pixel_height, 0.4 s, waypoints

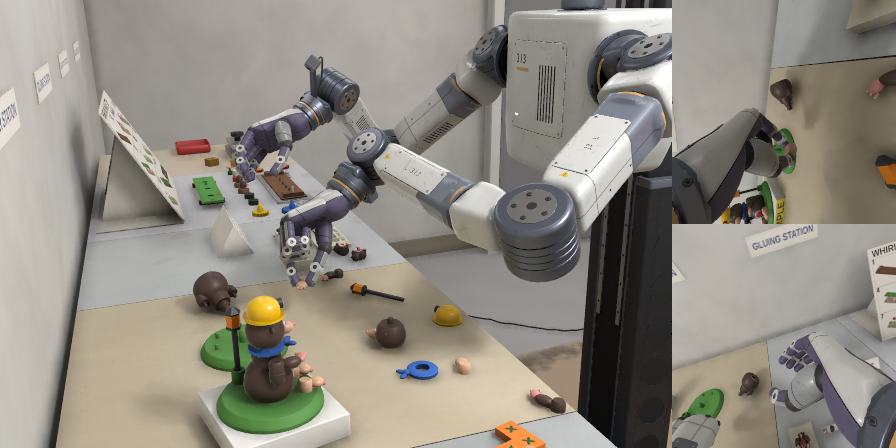R -146 280 1196, -18 64 -75, -97 0 23, 40, tips 15 19 124, 21 74 125, 4 75 125, -12 75 122, -27 77 109. L -68 407 993, -9 82 -57, 99 1 -15, 1, tips 15 -35 125, 16 -59 126, 6 -44 68, -10 -41 60, -22 -40 55. Base. Camera 470, -1 31 95, 100 4 0

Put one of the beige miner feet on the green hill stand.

R259168190500500500501t500501499i500500501m500500500l500500500 L280281066499537500499t501491498i501507498m500500500r500500500l500500500
